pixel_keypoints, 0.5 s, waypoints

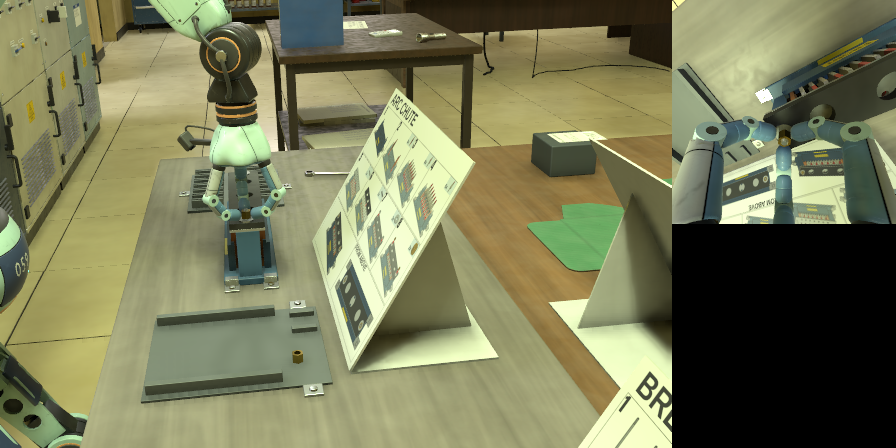R -138 -11 1178, 4 93 37, 76 -27 59, 19, tips 0 -18 132, 15 8 133, -15 9 132. Base. Camera 530, -3 -93 -37

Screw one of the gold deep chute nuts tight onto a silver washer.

R403375500411493498408483502t500505500i496498500m504498500 B500500500
